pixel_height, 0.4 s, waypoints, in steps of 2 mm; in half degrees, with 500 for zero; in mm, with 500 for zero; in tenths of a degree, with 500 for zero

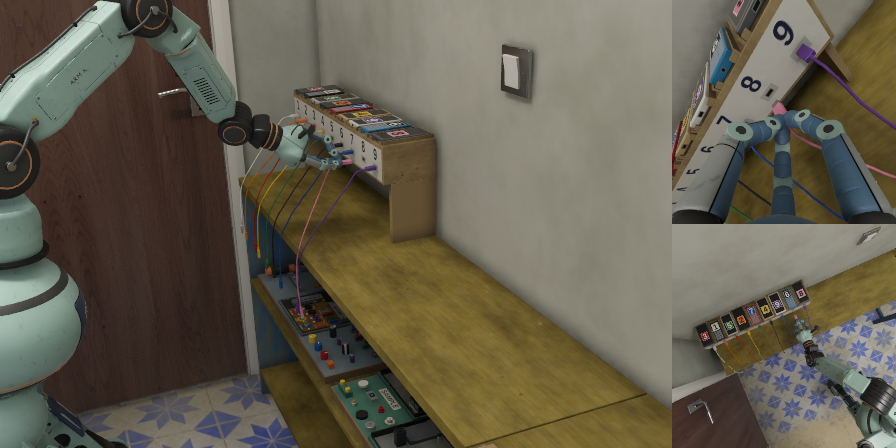R -27 517 1679, 85 46 26, -39 88 -28, 0, tips 0 -4 146, 8 3 147, -7 2 147. Base. Camera 1460, -2 37 93, 100 5 0

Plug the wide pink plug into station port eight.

R337160471500500500500t500504498i491496495m509497496 B500500500
